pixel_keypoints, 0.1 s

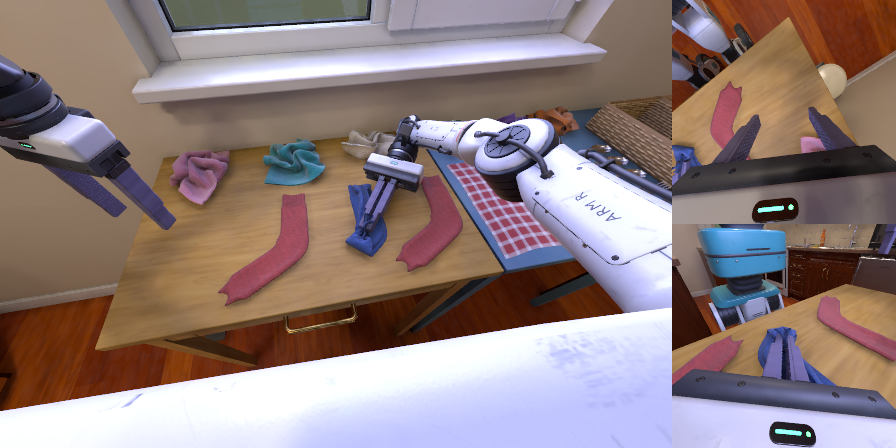R 71 2 523, -45 87 -18, -84 -35 42, 7. L -328 -17 389, 0 57 82, -97 -21 15, 90. Base. Head -8 55. Camera 1276, 0 -57 -82

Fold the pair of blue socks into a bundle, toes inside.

R552433500538504496523496504 L239396500 B500500500
